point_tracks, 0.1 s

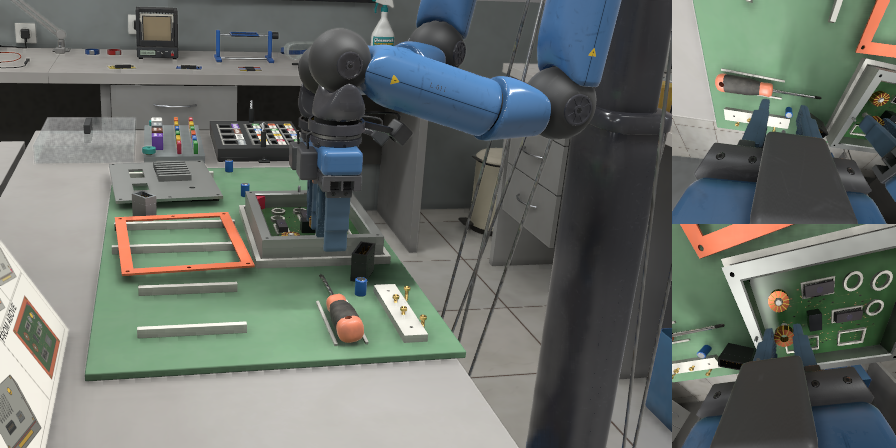R -26 -10 1257, -5 94 34, -20 -34 92, 27. L -6 14 1072, -5 94 34, -21 -34 92, 41. Base. Camera 1342, 5 -94 -34
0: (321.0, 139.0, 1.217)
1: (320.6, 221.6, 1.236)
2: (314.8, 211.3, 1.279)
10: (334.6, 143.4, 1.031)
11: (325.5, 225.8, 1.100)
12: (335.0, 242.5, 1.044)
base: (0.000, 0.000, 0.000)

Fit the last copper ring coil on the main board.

0: (321.5, 141.2, 1.218)
1: (319.3, 220.6, 1.249)
2: (316.9, 216.2, 1.268)
10: (334.6, 143.3, 1.031)
11: (325.5, 225.6, 1.100)
12: (335.0, 242.3, 1.044)
